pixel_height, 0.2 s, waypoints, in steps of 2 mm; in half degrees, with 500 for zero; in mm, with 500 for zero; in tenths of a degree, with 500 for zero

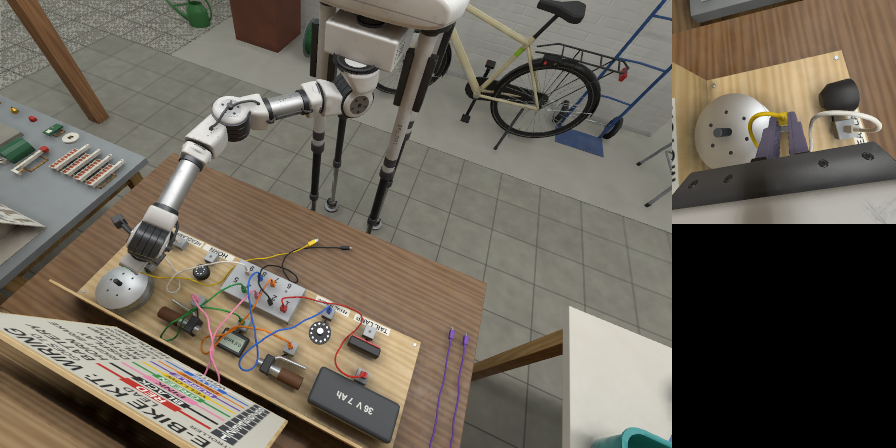R -455 777 390, -49 84 26, 40 -4 91, 12. Base. Camera 1658, 7 83 56, 100 -9 0

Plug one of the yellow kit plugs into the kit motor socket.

R142257437503500490488 B500500500
